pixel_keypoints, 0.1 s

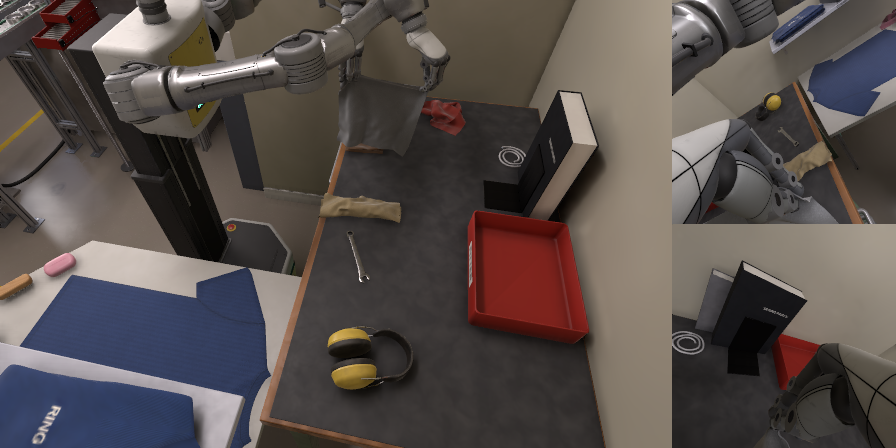R 255 -384 1065, 1 62 78, 69 56 -45, 0, tips 18 48 135, 24 56 136, 6 52 136, -11 51 131. L 29 -416 1098, 1 62 78, 2 -78 62, 0, tips 17 -43 135, 28 -51 135, 6 -53 136, -11 -52 132. Base. Camera 1820, -1 -62 -78

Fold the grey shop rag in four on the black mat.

R599226500t503524489i497484494m499492496r500501500 L510217500509276502509284498t503475490i493512495m500510495r500500500 B500500500
